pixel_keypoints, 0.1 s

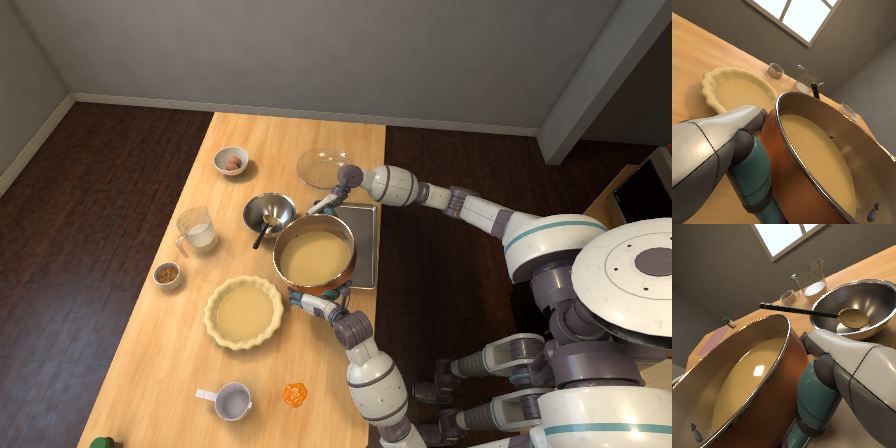R -49 59 1268, 8 99 -9, -97 10 22, 119, tips 9 -32 140, 22 160 133, 3 150 143. L -52 191 1177, 9 -43 90, 97 -17 -18, 119, tips 7 33 140, 22 -158 135, 3 -150 142. Camera 1207, 4 -57 -82

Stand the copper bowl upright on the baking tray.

R489464513511511517473516509t512501502i508482511m503496501 L489597526512561528471569520t514498503i507515509m503504501
